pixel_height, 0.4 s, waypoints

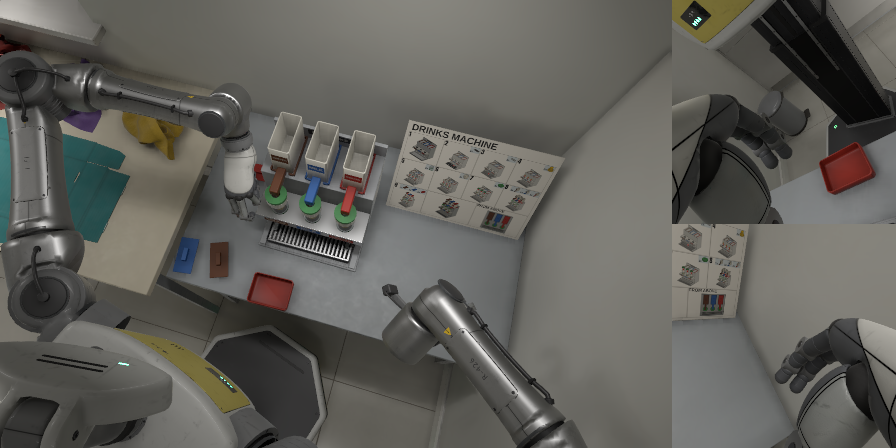R 217 929 115, 0 100 0, 93 0 36, 66, tips 12 9 134, 26 92 136, 7 92 135, -11 43 71. L -204 924 390, 14 99 0, 5 -1 100, 68, tips 12 -9 134, 26 -93 136, 7 -93 136, -11 -44 71. Base. Camera 1271, 0 94 33, 100 0 0

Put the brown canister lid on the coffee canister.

R437316342500500500501t500499500i500500500m500500500r500500500 L230214290502551506499t500500500i500500500m500499500r500500500 B500500500
